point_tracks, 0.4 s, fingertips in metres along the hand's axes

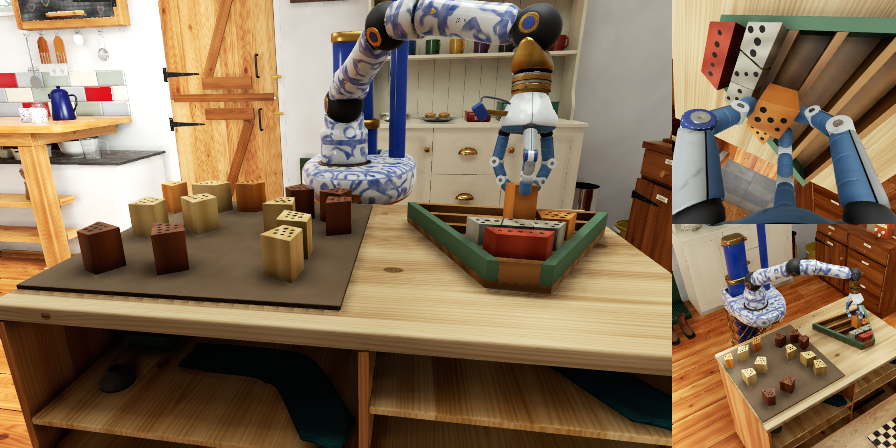R 310 -63 713, -5 99 11, 28 -9 96, 37, tips 0 -42 146, 15 11 147, -16 11 147. Base. Camera 285, -2 -95 -30
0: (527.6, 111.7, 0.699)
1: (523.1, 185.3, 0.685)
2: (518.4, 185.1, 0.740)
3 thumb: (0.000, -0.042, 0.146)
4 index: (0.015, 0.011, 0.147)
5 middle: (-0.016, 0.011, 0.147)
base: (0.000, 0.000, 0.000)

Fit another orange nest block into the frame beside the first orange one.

0: (527.5, 115.0, 0.701)
1: (523.7, 188.5, 0.692)
2: (519.7, 188.2, 0.733)
3 thumb: (0.000, -0.024, 0.142)
4 index: (0.013, 0.000, 0.144)
5 middle: (-0.015, 0.000, 0.144)
